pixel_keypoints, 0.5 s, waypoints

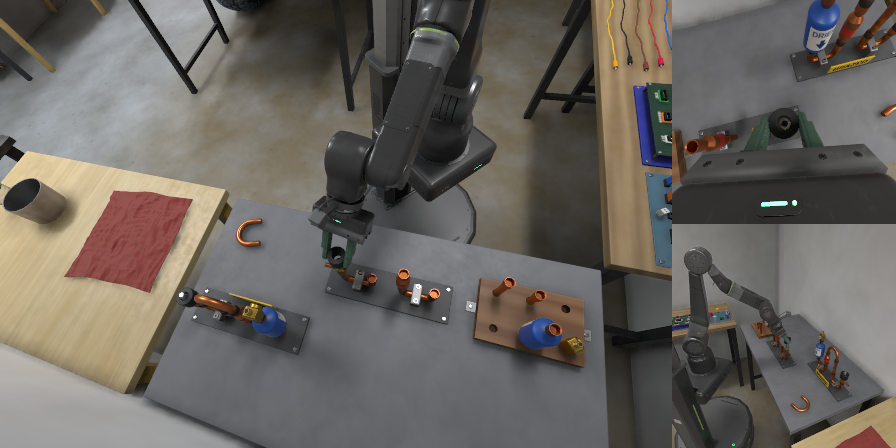R 2 68 659, -11 80 59, -89 -34 31, 39. Base. Camera 1592, -14 -44 -89

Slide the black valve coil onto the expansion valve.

R508484533506555538498549520 B500500500
